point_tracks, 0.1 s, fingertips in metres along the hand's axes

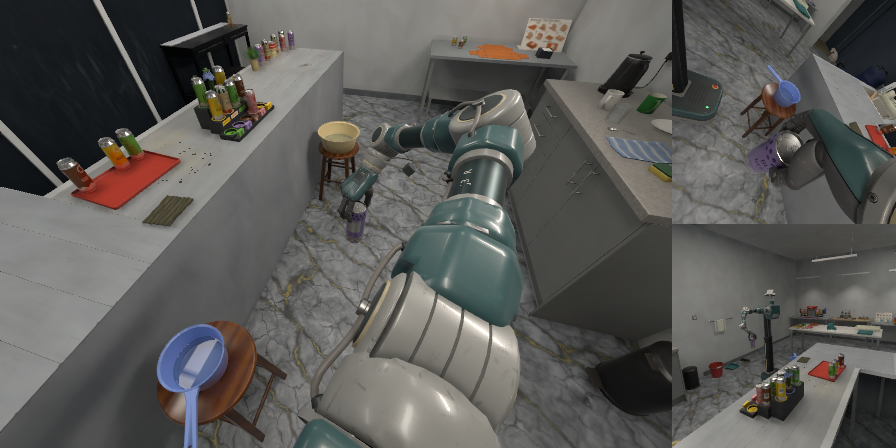R 64 -35 781, 1 67 75, -79 46 -40, 49, tips 14 16 124, 24 80 125, 6 80 125, -11 42 56, -22 42 51. Base. Head -60 47. Camera 713, 0 -68 -74
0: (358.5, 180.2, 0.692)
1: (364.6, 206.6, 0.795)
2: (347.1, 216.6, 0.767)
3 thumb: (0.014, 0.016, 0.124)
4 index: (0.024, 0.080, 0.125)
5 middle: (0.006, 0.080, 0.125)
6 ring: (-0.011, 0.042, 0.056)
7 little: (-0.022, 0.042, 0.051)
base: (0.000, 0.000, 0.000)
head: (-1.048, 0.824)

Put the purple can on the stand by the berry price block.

0: (358.2, 179.9, 0.691)
1: (362.5, 207.4, 0.791)
2: (348.8, 215.3, 0.769)
3 thumb: (0.016, 0.037, 0.120)
4 index: (0.023, 0.068, 0.124)
5 middle: (0.006, 0.070, 0.123)
6 ring: (-0.010, 0.042, 0.056)
7 little: (-0.021, 0.041, 0.051)
base: (-0.005, -0.020, -0.001)
